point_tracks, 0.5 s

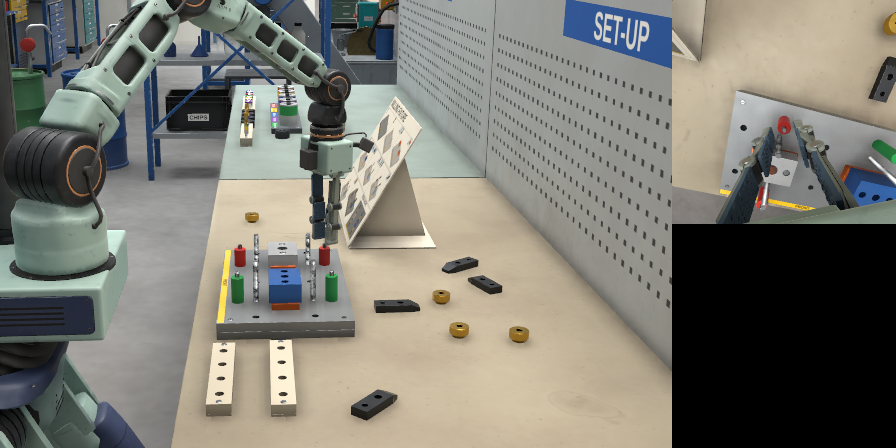R -21 13 1780, -2 96 28, 57 24 -79, 32. Base. Camera 630, 1 -96 -29
0: (325.1, 169.4, 1.747)
1: (316.6, 226.5, 1.801)
2: (331.5, 233.1, 1.760)
base: (0.000, 0.000, 0.000)

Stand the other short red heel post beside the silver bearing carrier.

0: (325.1, 169.5, 1.747)
1: (321.1, 228.6, 1.788)
2: (326.9, 231.2, 1.773)
